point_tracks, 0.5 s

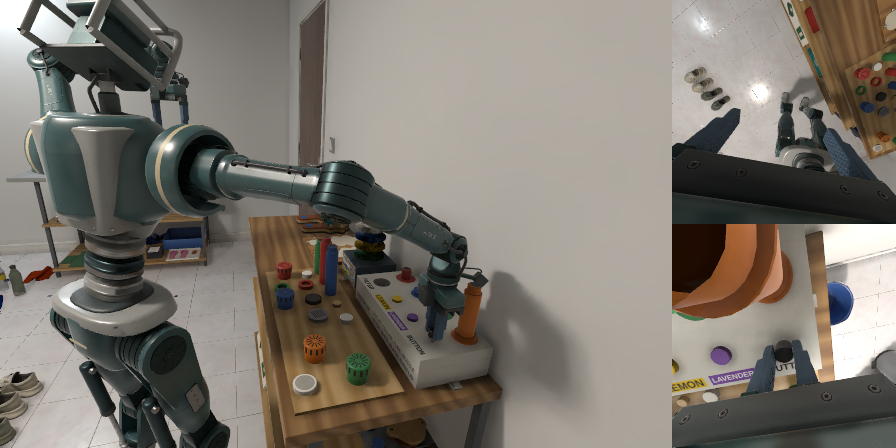R 224 243 782, -5 94 33, 28 33 -90, 23. L -528 -318 1098, -5 95 32, 90 18 -41, 110. Base. Camera 583, 5 -95 -32
0: (440.9, 282.8, 0.743)
1: (428.3, 323.9, 0.801)
2: (438.4, 335.2, 0.763)
10: (166.4, 83.5, 1.059)
11: (185.1, 125.2, 1.072)
12: (156.7, 122.5, 1.125)
base: (0.000, 0.000, 0.000)

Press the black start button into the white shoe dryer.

0: (439.2, 293.9, 0.752)
1: (428.1, 335.1, 0.806)
2: (435.5, 343.8, 0.777)
